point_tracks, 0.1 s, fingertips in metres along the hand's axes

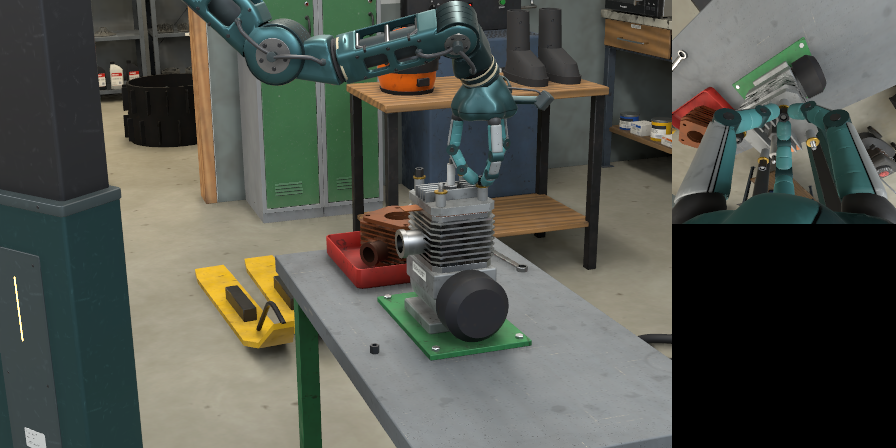R 229 -76 1587, 3 96 29, -70 22 -68, 13, tips 0 -15 151, 12 7 151, -12 7 152. Base. Camera 664, -3 -95 -30
0: (482.9, 98.1, 1.552)
1: (488.1, 172.4, 1.598)
2: (475.5, 176.4, 1.576)
3 thumb: (0.000, -0.015, 0.151)
4 index: (0.012, 0.007, 0.151)
5 middle: (-0.012, 0.007, 0.152)
base: (0.000, 0.000, 0.000)

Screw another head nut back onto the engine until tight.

0: (483.4, 98.1, 1.552)
1: (483.1, 172.5, 1.598)
2: (480.5, 176.1, 1.577)
3 thumb: (0.000, -0.012, 0.149)
4 index: (0.007, 0.004, 0.148)
5 middle: (-0.004, 0.003, 0.148)
